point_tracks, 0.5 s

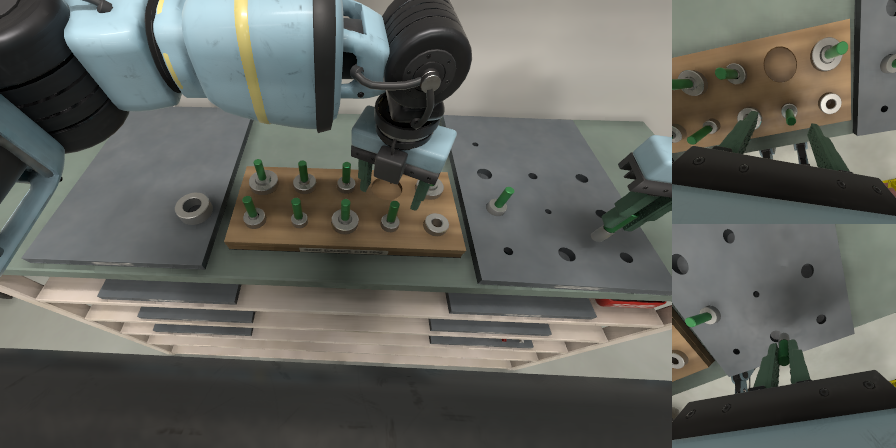R 403 -6 403, 0 55 84, 98 19 -12, 14. L 82 -49 430, 4 48 87, 89 37 -25, 70. Base. Head 3 56. Camera 438, 0 -56 -83
0: (716.6, 154.6, 0.303)
1: (608.5, 216.3, 0.405)
2: (635.0, 220.8, 0.401)
10: (402.8, 128.5, 0.325)
11: (418.8, 200.9, 0.418)
12: (362.1, 180.3, 0.441)
base: (0.000, 0.000, 0.000)
head: (0.045, 0.978)

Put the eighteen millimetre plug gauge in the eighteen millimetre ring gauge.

0: (625.8, 138.9, 0.306)
1: (546.4, 205.1, 0.407)
2: (561.1, 206.3, 0.406)
10: (297.9, 121.8, 0.334)
11: (336.8, 192.3, 0.430)
12: (281.2, 179.4, 0.445)
